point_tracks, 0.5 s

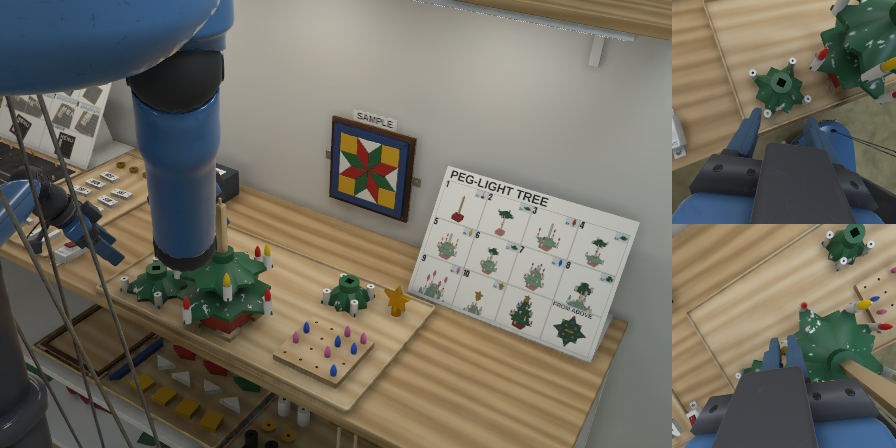R -246 -9 1530, 29 66 69, 61 43 -67, 12. L -468 53 1511, 49 56 67, 47 47 -74, 62. Base. Camera 989, 4 -85 -52
0: (194.4, 178.9, 1.446)
1: (214.7, 215.7, 1.540)
2: (222.3, 222.1, 1.519)
10: (68.3, 215.9, 1.431)
11: (115.5, 258.5, 1.481)
12: (105.9, 238.9, 1.542)
base: (0.000, 0.000, 0.000)

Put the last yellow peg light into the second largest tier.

0: (194.7, 181.5, 1.448)
1: (216.4, 219.2, 1.538)
2: (221.1, 223.3, 1.525)
10: (68.4, 215.8, 1.431)
11: (115.6, 258.5, 1.481)
12: (106.0, 238.9, 1.542)
